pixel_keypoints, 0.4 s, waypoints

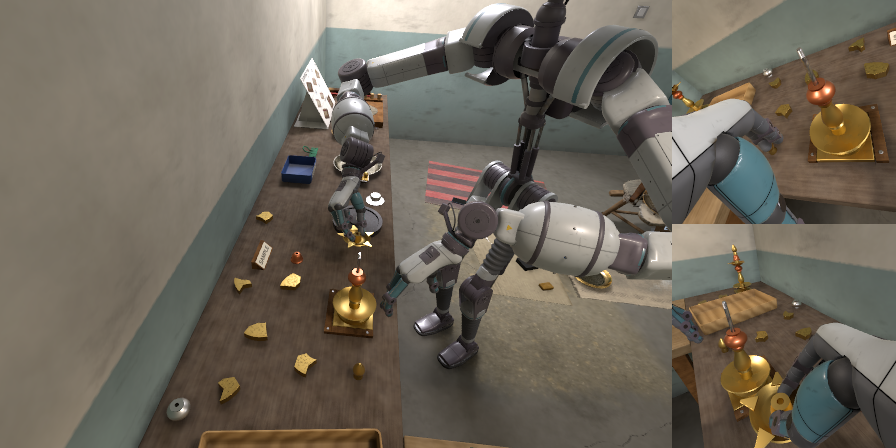R 57 27 1097, 33 93 15, -78 35 -52, 8, tips 22 38 153, 25 77 155, 9 56 79. L 186 180 916, -4 79 61, 90 -24 36, 119, tips 22 14 152, 30 -130 154, 6 -130 154. Base. Camera 839, 4 -79 -61

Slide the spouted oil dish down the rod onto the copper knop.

R507426397524487397518492400t503521493i503478492m500500500 L582555500596594500550619501 B500500500
